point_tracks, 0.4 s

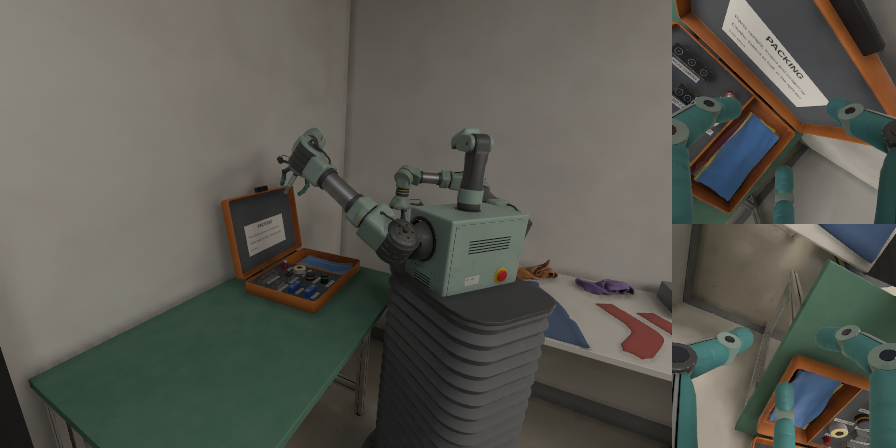R 280 12 1425, -10 95 31, -55 20 -81, 60, tips 0 -37 147, 33 19 147, -33 19 147. L -196 -144 1296, -46 75 47, -66 -65 39, 79, tips 0 48 147, 41 -24 146, -41 -24 147. Base. Camera 622, 4 -96 -28
0: (399.8, 200.6, 1.388)
1: (398.8, 223.9, 1.457)
2: (392.0, 227.5, 1.393)
3: (0.000, -0.037, 0.147)
4: (0.033, 0.019, 0.147)
5: (-0.033, 0.019, 0.147)
10: (300.3, 164.7, 1.240)
11: (281.5, 181.7, 1.315)
12: (295.7, 195.9, 1.277)
13: (0.000, 0.048, 0.147)
14: (0.041, -0.024, 0.146)
15: (-0.041, -0.024, 0.147)
base: (0.000, 0.000, 0.000)

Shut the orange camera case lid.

0: (399.7, 200.6, 1.388)
1: (398.8, 223.9, 1.457)
2: (392.0, 227.5, 1.393)
3: (0.000, -0.038, 0.147)
10: (284.8, 163.9, 1.258)
11: (263.9, 178.1, 1.324)
12: (279.1, 193.6, 1.305)
14: (0.042, -0.024, 0.146)
